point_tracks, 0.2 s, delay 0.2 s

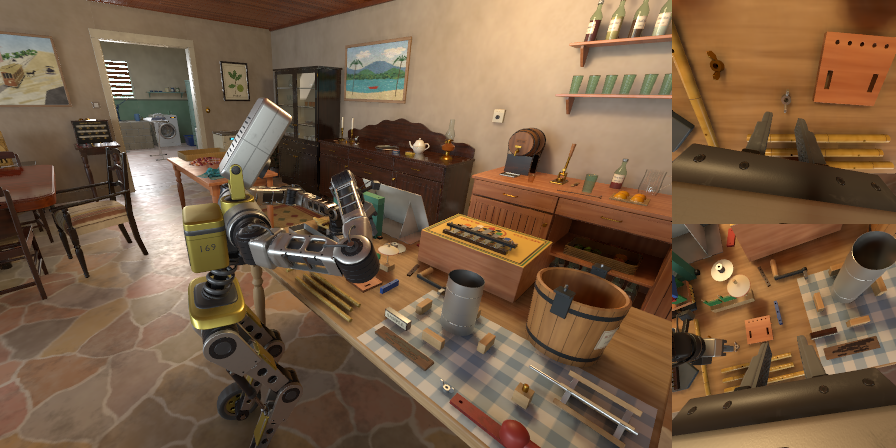R 109 17 1020, 41 65 63, 61 32 -73, 37. L 3 147 1316, -2 92 39, 46 36 -82, 33. Base. Camera 729, 2 -92 -39
0: (354.3, 203.0, 0.944)
1: (362.1, 225.4, 1.041)
2: (374.0, 231.1, 1.000)
10: (336.3, 231.8, 1.269)
11: (338.6, 260.2, 1.295)
12: (332.9, 254.7, 1.337)
base: (0.000, 0.000, 0.000)

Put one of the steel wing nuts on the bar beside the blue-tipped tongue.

10: (337.5, 234.9, 1.277)
11: (340.0, 263.1, 1.302)
12: (333.6, 257.7, 1.344)
